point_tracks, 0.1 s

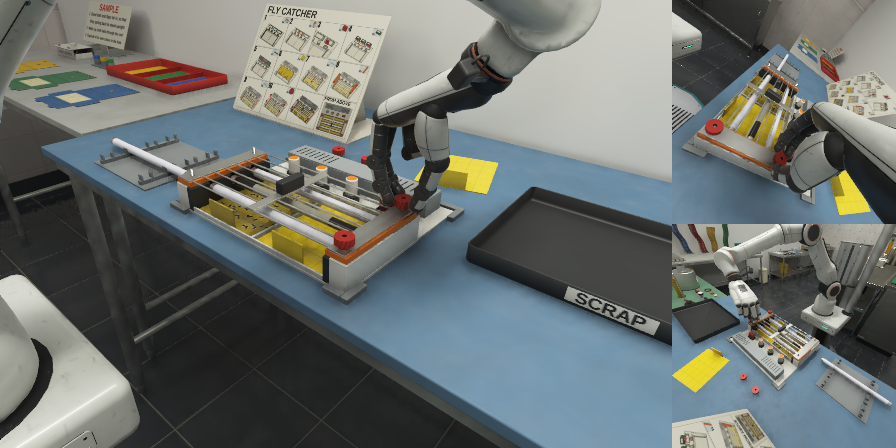R 99 -43 662, -2 86 51, -70 -38 61, 20, tips 21 44 177, 34 86 179, 9 86 178, -15 61 79, -31 59 72. Base. Camera 380, 1 -86 -50
0: (411.8, 112.1, 0.601)
1: (414.2, 198.4, 0.650)
2: (392.3, 189.0, 0.674)
3: (0.021, 0.044, 0.177)
4: (0.034, 0.086, 0.179)
5: (0.009, 0.086, 0.178)
6: (-0.015, 0.061, 0.079)
7: (-0.031, 0.059, 0.072)
base: (0.000, 0.000, 0.000)

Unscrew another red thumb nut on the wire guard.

0: (411.7, 112.0, 0.601)
1: (414.9, 199.1, 0.647)
2: (392.5, 188.6, 0.676)
3: (0.021, 0.044, 0.176)
4: (0.034, 0.089, 0.179)
5: (0.009, 0.089, 0.178)
6: (-0.015, 0.062, 0.079)
7: (-0.030, 0.059, 0.072)
